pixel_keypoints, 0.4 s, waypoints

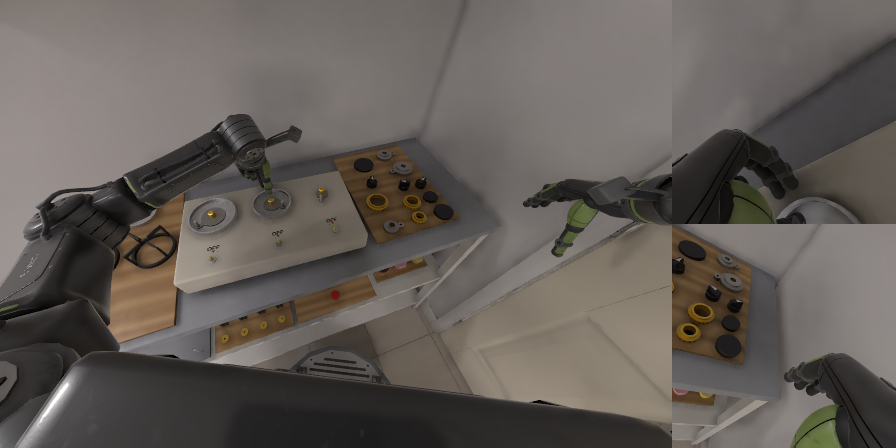R 410 1 441, -1 60 80, 10 -80 59, 96, tips 15 -12 123, 21 106 124, 4 106 125, -13 107 122, -28 104 102. L -195 -108 631, 4 65 76, 42 67 -60, 20, tips 16 -27 124, 24 -62 125, 6 -62 125, -10 -41 63, -22 -39 56. Base. Camera 545, 0 -59 -80

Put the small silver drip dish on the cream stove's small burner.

R764430499720538499693467499t500500500 L379361432402430447399421439t500496501i500499500m501499501r500500503l501500503 B500500500
